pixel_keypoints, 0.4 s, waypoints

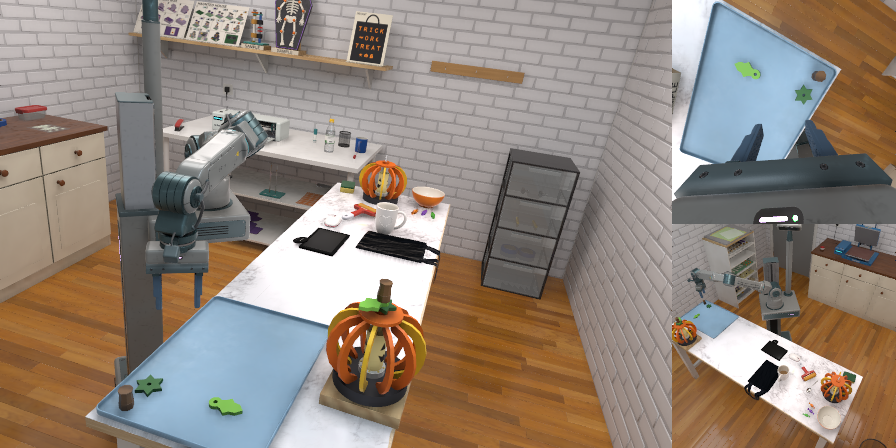R -309 151 958, -11 92 36, -96 0 -28, 60. Base. Camera 738, 11 -92 -38

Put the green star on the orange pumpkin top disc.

R343531500365612501322615501 B445500490
